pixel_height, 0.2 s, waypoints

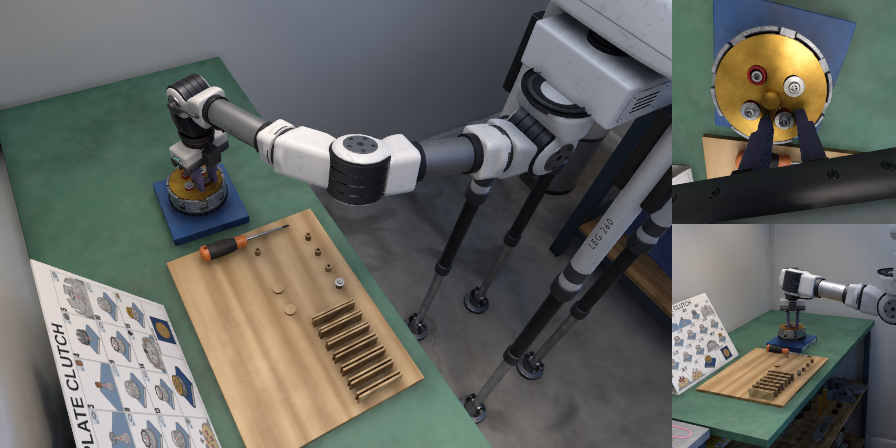R -222 831 765, 0 100 0, 63 0 78, 26. Base. Camera 933, 5 78 62, 100 -7 0

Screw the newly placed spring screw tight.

R206179103500442500500 B500500500
